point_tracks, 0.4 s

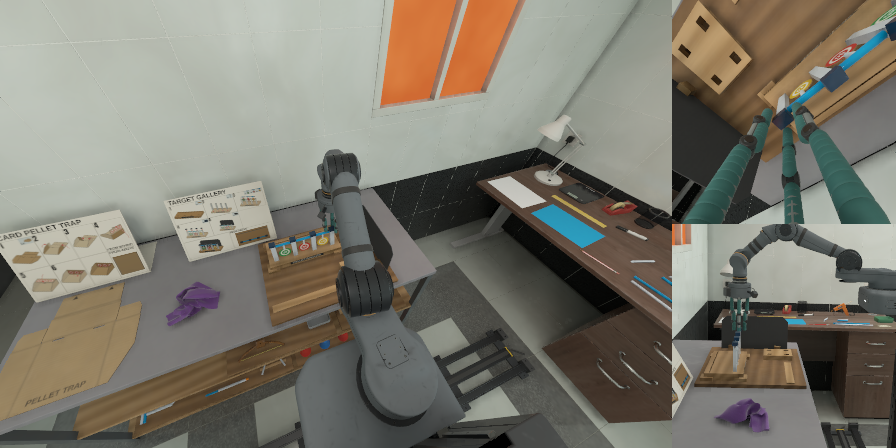R -21 16 1027, 1 68 74, -93 28 -24, 37. Base. Camera 920, 0 -68 -73
0: (329.6, 207.2, 0.939)
1: (336.2, 224.8, 1.034)
2: (324.4, 228.3, 1.020)
base: (0.000, 0.000, 0.000)

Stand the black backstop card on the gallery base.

0: (329.9, 207.2, 0.939)
1: (336.5, 224.8, 1.034)
2: (324.6, 228.4, 1.020)
